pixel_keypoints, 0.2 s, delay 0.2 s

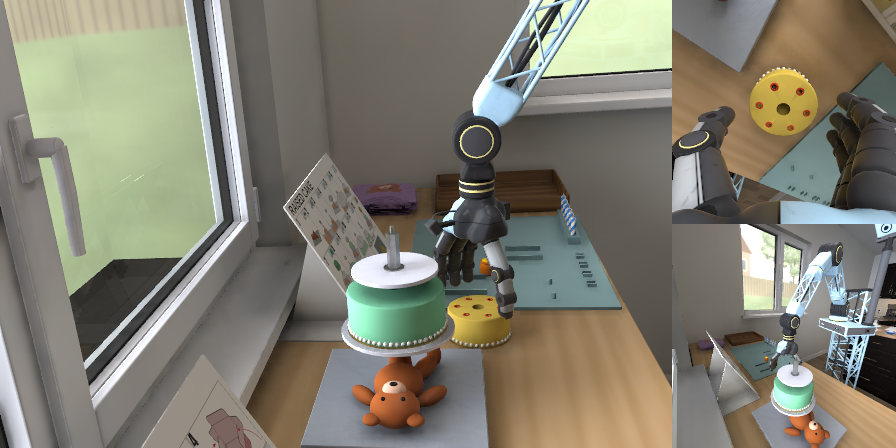R 255 117 1276, 7 95 31, -40 -26 88, 132, tips 0 -80 177, 30 77 178, 0 75 179, -30 78 179. Camera 1398, -9 -95 -31

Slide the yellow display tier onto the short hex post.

R639520506665635508618593503t500504499i500496500m500497499r500494500
